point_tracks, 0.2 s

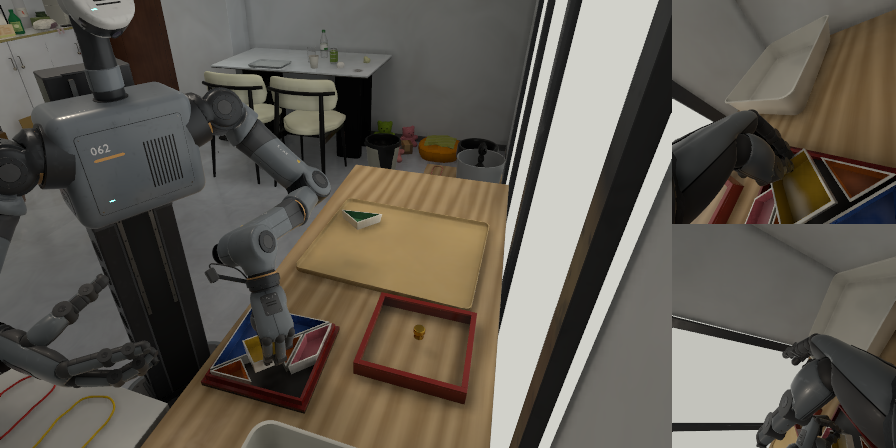R -276 119 557, 76 -50 42, 64 67 -36, 96, tips 17 -13 122, 29 106 123, 6 107 125, -18 107 121. L -131 258 861, -4 84 54, -46 -50 74, 0, tips 17 -41 123, 24 -53 125, 6 -54 124, -14 -43 56. Base. Camera 766, -2 -84 -54
0: (18.1, 377.1, 0.507)
1: (98.1, 283.4, 0.579)
2: (140.4, 351.9, 0.536)
3: (0.017, -0.013, 0.122)
4: (0.029, 0.106, 0.123)
5: (0.006, 0.107, 0.125)
6: (-0.018, 0.107, 0.121)
10: (265.6, 309.6, 0.796)
11: (266.5, 350.8, 0.868)
12: (270.1, 358.1, 0.853)
13: (0.017, -0.041, 0.123)
14: (0.024, -0.053, 0.125)
15: (0.006, -0.054, 0.124)
16: (-0.014, -0.043, 0.056)
base: (0.000, 0.000, 0.000)

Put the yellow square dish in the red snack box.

0: (18.4, 376.6, 0.507)
1: (98.3, 283.1, 0.579)
2: (140.6, 351.4, 0.537)
10: (264.6, 310.6, 0.797)
11: (265.6, 352.0, 0.868)
12: (269.1, 359.3, 0.853)
13: (0.024, -0.077, 0.103)
14: (0.022, -0.031, 0.114)
15: (0.006, -0.037, 0.114)
16: (-0.013, -0.043, 0.056)
